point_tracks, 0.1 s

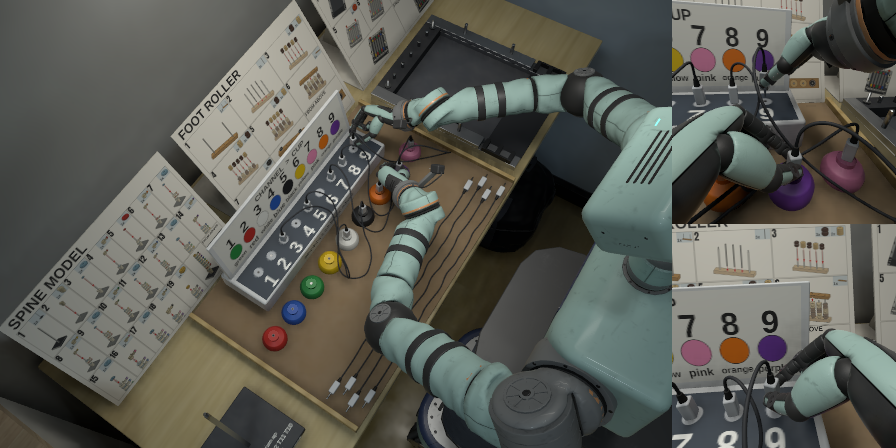R 42 -191 1400, -58 66 47, -54 -75 38, 3, tips 12 28 104, 13 48 105, 6 38 53. L 142 -127 1413, 33 -33 89, 92 33 -22, 0, tips 13 -32 104, 14 -50 105, 5 -38 52. Base. Camera 1273, -5 -44 -90
0: (387.6, 96.5, 1.343)
1: (356.8, 140.6, 1.395)
2: (351.2, 133.5, 1.404)
3: (0.012, 0.028, 0.104)
4: (0.013, 0.048, 0.105)
5: (0.006, 0.038, 0.053)
10: (384.3, 180.8, 1.306)
11: (402.2, 167.9, 1.411)
12: (393.8, 165.1, 1.415)
13: (0.013, -0.032, 0.104)
14: (0.014, -0.050, 0.105)
15: (0.005, -0.038, 0.052)
base: (0.000, 0.000, 0.000)

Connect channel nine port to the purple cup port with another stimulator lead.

0: (387.4, 96.8, 1.347)
1: (356.3, 140.8, 1.398)
2: (351.4, 134.6, 1.406)
3: (0.013, 0.034, 0.102)
4: (0.014, 0.042, 0.103)
10: (384.2, 181.1, 1.308)
11: (402.2, 168.2, 1.412)
12: (393.8, 165.4, 1.416)
13: (0.016, -0.057, 0.092)
14: (0.018, -0.025, 0.093)
